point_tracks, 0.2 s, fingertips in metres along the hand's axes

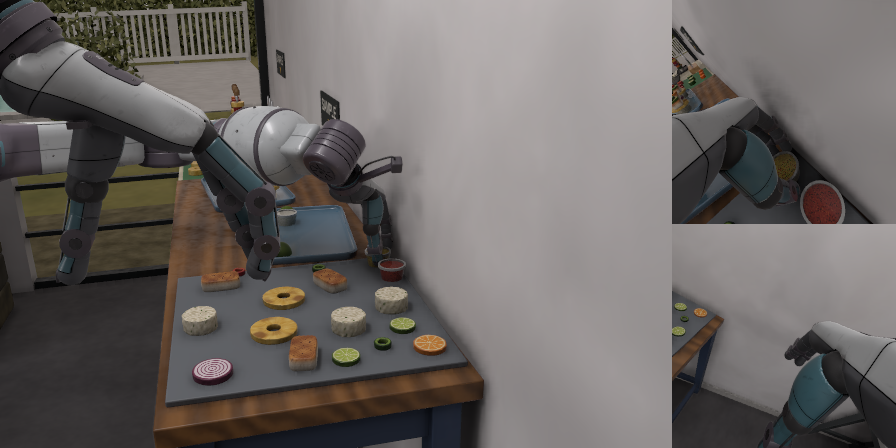R -133 25 502, 5 94 33, 99 -8 7, 119, tips 21 -14 152, 30 130 154, 6 130 155. L 82 46 1235, 20 93 30, -17 33 -93, 44, tips 22 -25 153, 34 -89 155, 9 -91 154. Camera 496, -3 -94 -33
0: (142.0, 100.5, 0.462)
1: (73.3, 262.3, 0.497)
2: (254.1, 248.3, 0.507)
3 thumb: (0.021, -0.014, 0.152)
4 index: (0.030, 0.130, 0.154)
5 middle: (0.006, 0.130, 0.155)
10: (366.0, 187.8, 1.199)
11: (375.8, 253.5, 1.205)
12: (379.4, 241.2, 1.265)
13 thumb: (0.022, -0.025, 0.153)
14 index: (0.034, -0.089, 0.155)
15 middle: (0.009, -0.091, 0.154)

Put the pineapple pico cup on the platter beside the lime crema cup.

0: (142.0, 100.2, 0.462)
1: (73.3, 262.1, 0.497)
2: (254.1, 248.0, 0.507)
10: (366.0, 187.1, 1.199)
11: (376.2, 251.3, 1.212)
12: (379.0, 242.0, 1.257)
13 thumb: (0.022, -0.031, 0.153)
14 index: (0.034, -0.088, 0.154)
15 middle: (0.009, -0.089, 0.154)
